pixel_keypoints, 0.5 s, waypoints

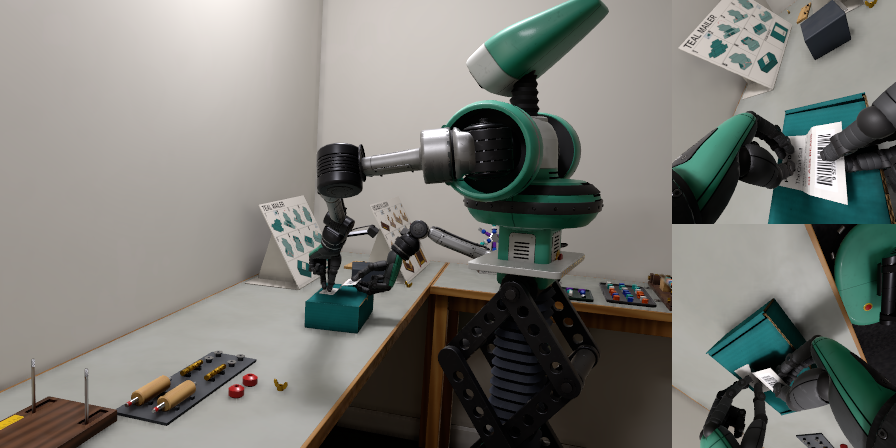R 57 158 1724, -97 22 0, 22 97 14, 0, tips 15 39 124, 24 50 125, 6 49 125, -10 43 56, -22 42 51. L -20 169 1741, -6 99 16, 29 17 -94, 8, tips 15 -36 124, 24 -58 126, 6 -58 126, -10 -40 66, -21 -39 60. Base. Camera 1292, 5 -99 -14

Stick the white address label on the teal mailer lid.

R562570500519578500521592500t501513495i498494498m499495497r500500500l500500500 L494529500493596498489590502t500500500i500500500m500500500r500500500l500501499 B500500500
